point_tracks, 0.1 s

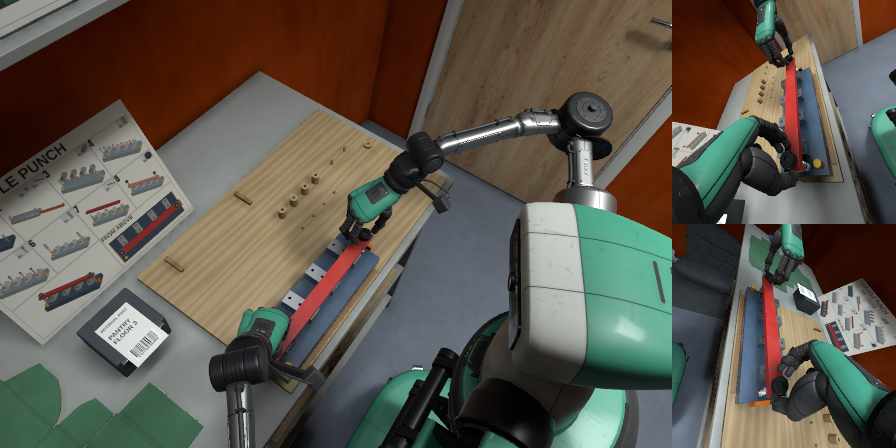R 62 20 1019, -9 55 83, -89 32 -31, 34, tips 15 23 124, 24 71 126, 6 72 125, -10 40 66, -21 39 59. L -111 221 866, -9 55 83, -21 81 -55, 34, tips 15 -22 125, 24 -71 125, 6 -71 126, -10 -40 66, -22 -39 60. Base. Camera 1813, 8 -55 -83
0: (373.0, 198.7, 0.920)
1: (375.1, 228.1, 1.028)
2: (353.0, 236.5, 1.011)
3: (0.015, 0.023, 0.124)
4: (0.024, 0.071, 0.126)
5: (0.006, 0.072, 0.125)
6: (-0.010, 0.040, 0.066)
7: (-0.021, 0.039, 0.059)
10: (272.2, 320.3, 0.766)
11: (269.4, 360.1, 0.851)
12: (277.9, 331.5, 0.881)
13: (0.015, -0.022, 0.125)
14: (0.024, -0.071, 0.125)
15: (0.006, -0.071, 0.126)
16: (-0.010, -0.040, 0.066)
17: (-0.022, -0.039, 0.060)
base: (0.000, 0.000, 0.000)

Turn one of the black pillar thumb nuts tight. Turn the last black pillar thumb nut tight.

0: (372.4, 198.3, 0.921)
1: (371.1, 224.2, 1.033)
2: (356.2, 240.3, 1.007)
4: (0.024, 0.071, 0.125)
6: (-0.010, 0.040, 0.065)
10: (272.6, 319.6, 0.767)
11: (275.9, 360.0, 0.852)
12: (271.8, 330.8, 0.881)
17: (-0.021, -0.039, 0.059)
